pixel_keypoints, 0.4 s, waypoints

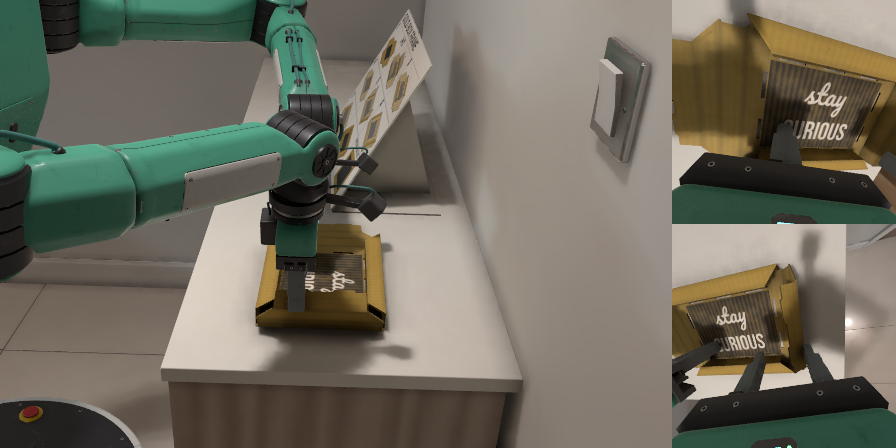R -50 80 962, -4 79 61, -1 61 -80, 55. L -47 48 1126, -3 96 28, -1 28 -96, 0. Base. Camera 1389, 3 -88 -47

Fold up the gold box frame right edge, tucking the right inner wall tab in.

R462493523463568523460625530 L470443505467561503468553507 B500500500
